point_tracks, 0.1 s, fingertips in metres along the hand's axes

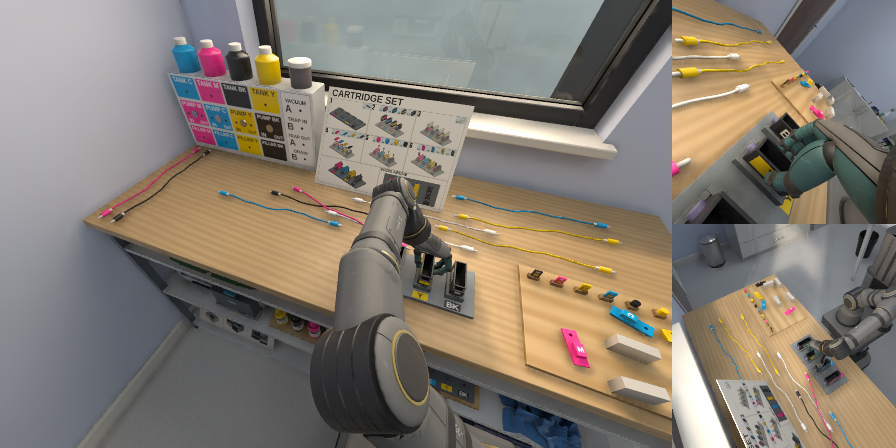R 210 98 604, 0 68 73, 94 24 -24, 22, tips 13 22 105, 20 56 106, 6 56 105. Base. Camera 552, 0 -70 -72
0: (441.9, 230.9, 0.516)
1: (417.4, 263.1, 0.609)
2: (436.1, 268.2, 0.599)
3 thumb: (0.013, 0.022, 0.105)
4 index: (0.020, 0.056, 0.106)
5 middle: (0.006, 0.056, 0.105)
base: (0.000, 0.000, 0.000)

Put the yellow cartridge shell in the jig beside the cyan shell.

0: (442.0, 230.8, 0.516)
1: (416.5, 262.7, 0.609)
2: (437.0, 268.4, 0.598)
3 thumb: (0.013, 0.019, 0.105)
4 index: (0.020, 0.059, 0.106)
5 middle: (0.005, 0.058, 0.105)
